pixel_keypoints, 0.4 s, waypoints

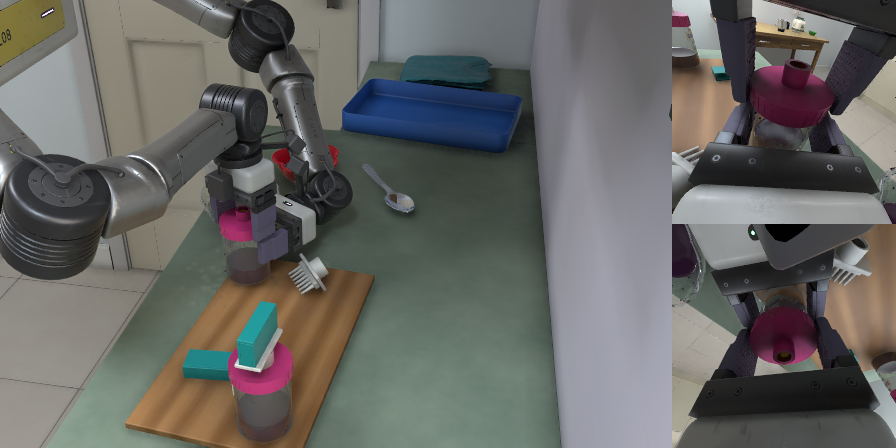R -137 -5 1118, 2 85 53, 77 33 -55, 71. L -133 26 1141, -66 40 -63, -75 -35 56, 66. Base. Camera 690, -1 -85 -53

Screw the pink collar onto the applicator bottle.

R401385500384477503433510497 L466478500394509498430538501 B500500500
